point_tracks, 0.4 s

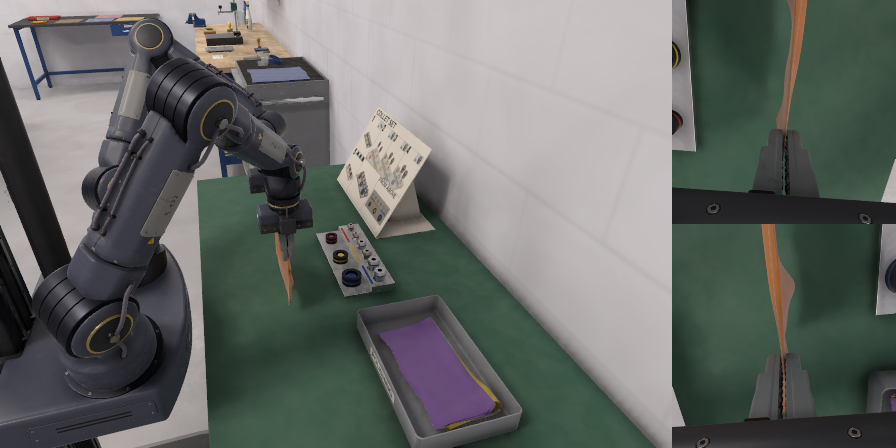R -108 67 1024, 0 86 51, 96 -14 23, 3. L -158 -27 1180, -1 86 51, -96 13 -24, 2. Base. Camera 1596, 0 -86 -51
0: (283.1, 205.4, 0.962)
1: (281.2, 253.9, 1.021)
2: (291.3, 252.4, 1.026)
10: (269.9, 168.9, 1.119)
11: (268.7, 212.8, 1.178)
12: (277.4, 211.7, 1.183)
base: (0.000, 0.000, 0.000)

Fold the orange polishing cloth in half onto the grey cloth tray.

0: (297.8, 218.4, 0.915)
1: (294.4, 268.7, 0.973)
2: (306.1, 266.6, 0.979)
10: (279.9, 178.3, 1.071)
11: (278.4, 223.6, 1.129)
12: (286.9, 222.4, 1.134)
